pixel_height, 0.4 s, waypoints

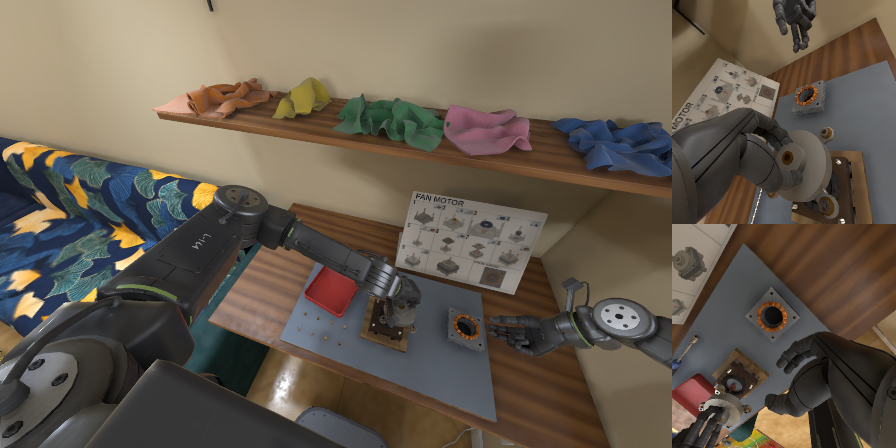R 367 535 197, -89 34 30, 33 94 -11, 35, tips 12 16 104, 20 63 105, 6 63 105, -8 33 55, -18 33 50. L 175 577 261, 0 100 0, -95 0 -32, 29, tips 12 -16 104, 20 -57 105, 5 -58 105, -8 -36 47, -18 -35 43. Base. Camera 753, 0 71 70, 100 0 0

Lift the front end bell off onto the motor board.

R494324218500500500499t500500500i500500500r500500500l500500500 L439346122500500500485t502479495i499510498m500509497r500500500l501501501 B500500500
